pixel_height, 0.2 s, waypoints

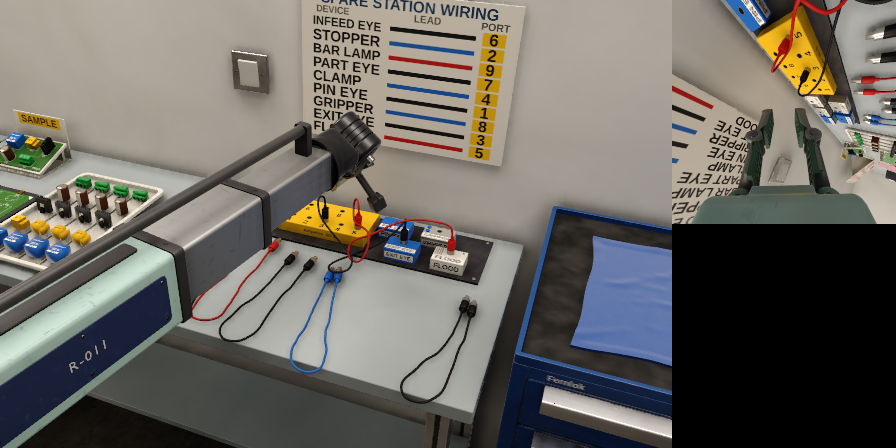R 14 584 1139, -7 66 75, -77 44 -46, 28. Base. Camera 753, 1 52 86, 100 -1 0

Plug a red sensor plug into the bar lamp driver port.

R295179162507437391500 B500500500
